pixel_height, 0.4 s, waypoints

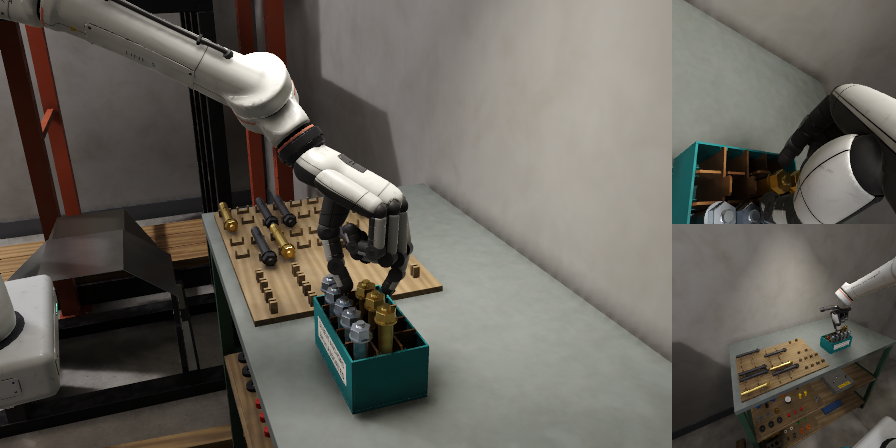R 32 411 754, 0 98 -19, 98 -4 -21, 21, tips 21 37 177, 21 97 178, 9 61 105, -14 57 94, -30 55 85. Base. Camera 553, -1 40 92, 100 3 0

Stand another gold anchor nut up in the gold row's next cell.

R366272154500500500501t500500500i499499501m500501500r500500500l500500500 B500500500
